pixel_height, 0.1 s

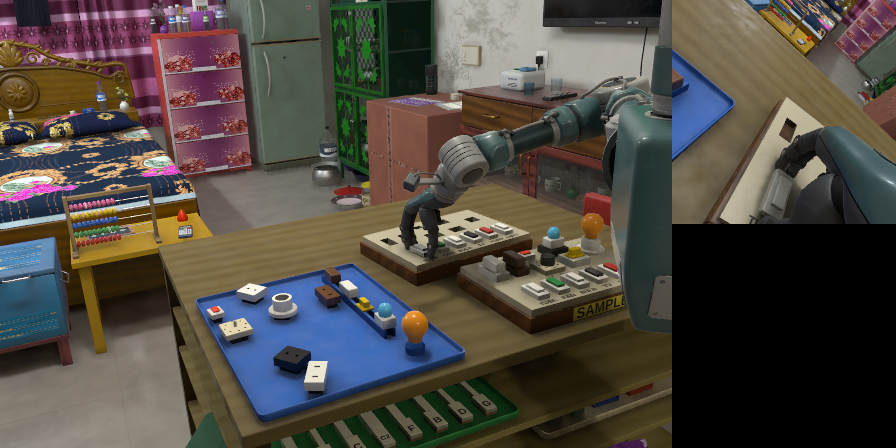R 145 469 1173, -2 100 0, -49 0 87, 48, tips 15 15 125, 24 77 126, 6 77 126, -10 42 56, -22 42 51. Base. Camera 528, -2 33 94, 100 6 0

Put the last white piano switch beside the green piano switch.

R420242067500500500507t500495500i500506500m500506500r500499501l500499501
